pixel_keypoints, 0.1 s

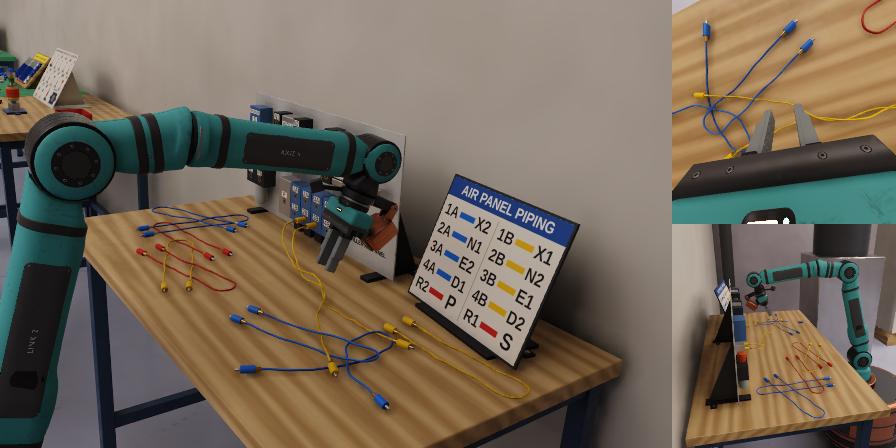R -17 75 1318, -41 90 13, -44 -32 84, 29. Base. Camera 617, 5 -95 -32

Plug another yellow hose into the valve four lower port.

R542486474513571482510557486 B500500500
